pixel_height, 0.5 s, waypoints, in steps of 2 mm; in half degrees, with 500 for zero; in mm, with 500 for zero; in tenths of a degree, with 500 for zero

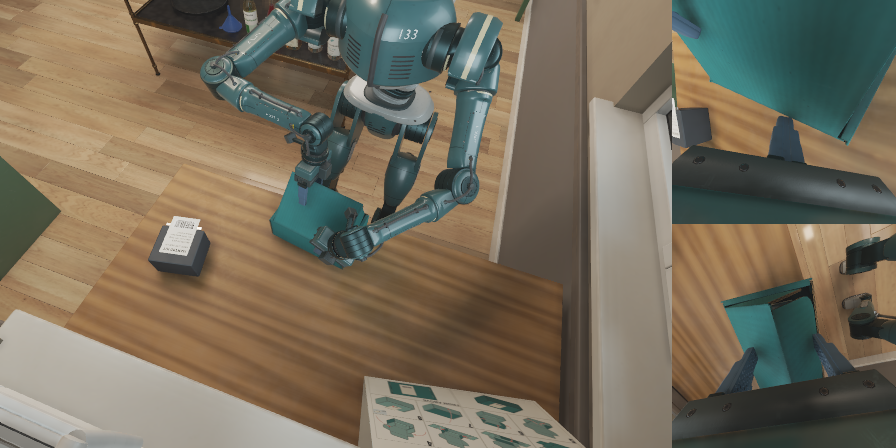R -33 834 594, -8 99 -13, 47 15 87, 78. L -7 896 445, -40 85 33, 78 51 -36, 0. Base. Camera 1722, 4 86 51, 100 -4 0

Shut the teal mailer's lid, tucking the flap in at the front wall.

R309198427502500499499 L318249413 B500500500
